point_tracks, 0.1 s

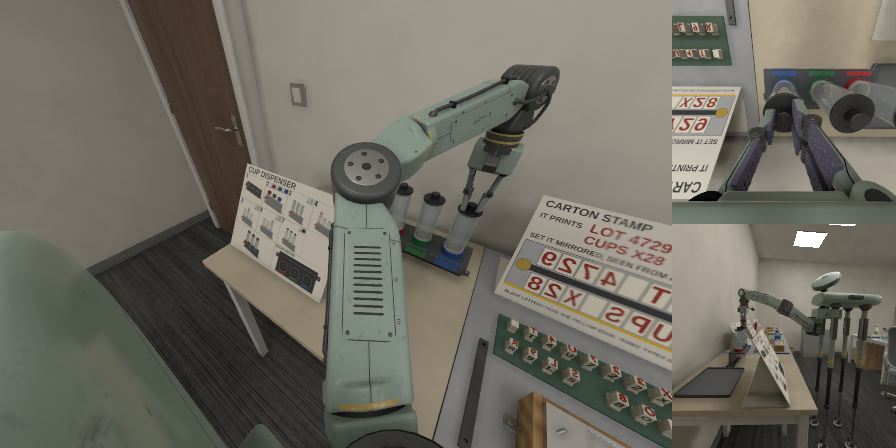R 341 -52 555, 1 79 62, -81 -36 46, 20. Base. Head 36 38. Camera 572, 0 -79 -62
0: (493.4, 154.8, 0.481)
1: (481.4, 204.5, 0.546)
2: (463.8, 199.5, 0.564)
base: (0.000, 0.000, 0.000)
head: (0.628, 0.664)

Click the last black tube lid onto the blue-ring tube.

0: (493.5, 154.8, 0.481)
1: (484.3, 205.3, 0.543)
2: (461.3, 198.7, 0.567)
